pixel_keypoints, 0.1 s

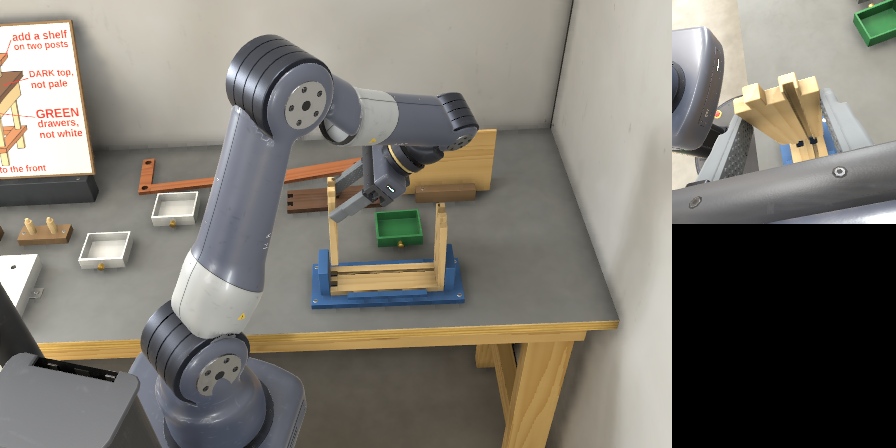R 4 -39 1149, -73 50 48, 0 -70 72, 59. Base. Camera 984, -6 -72 -69

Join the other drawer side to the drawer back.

R557429522502508524502465517 B500500500
